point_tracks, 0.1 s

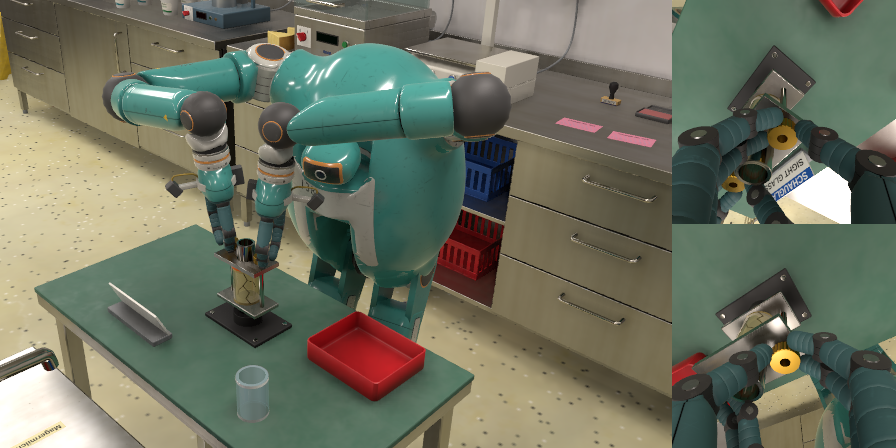R -191 27 1253, 8 86 50, -33 -45 83, 15, tips 0 -17 145, 12 11 144, -12 19 147. L -120 53 1208, -15 87 47, -11 45 -88, 14, tips 0 17 145, 12 -9 143, -12 -19 146. Base. Camera 763, 3 -89 -46
0: (214.8, 177.1, 1.193)
1: (228.2, 242.9, 1.238)
2: (224.2, 233.6, 1.268)
3: (0.000, -0.017, 0.145)
4: (0.012, 0.011, 0.144)
5: (-0.012, 0.019, 0.147)
10: (272.2, 190.8, 1.152)
11: (262.3, 259.0, 1.193)
12: (266.2, 249.2, 1.223)
13: (0.000, 0.017, 0.145)
14: (0.012, -0.009, 0.143)
15: (-0.012, -0.019, 0.146)
base: (0.000, 0.000, 0.000)

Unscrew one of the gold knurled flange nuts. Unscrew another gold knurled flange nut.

0: (215.1, 175.3, 1.200)
1: (225.4, 242.5, 1.239)
2: (227.4, 232.4, 1.272)
3: (0.000, -0.019, 0.144)
4: (0.012, 0.011, 0.143)
5: (-0.012, 0.022, 0.146)
10: (271.0, 192.2, 1.148)
11: (258.9, 259.1, 1.193)
12: (268.9, 249.6, 1.222)
13: (0.000, 0.019, 0.144)
14: (0.012, -0.010, 0.142)
15: (-0.012, -0.021, 0.146)
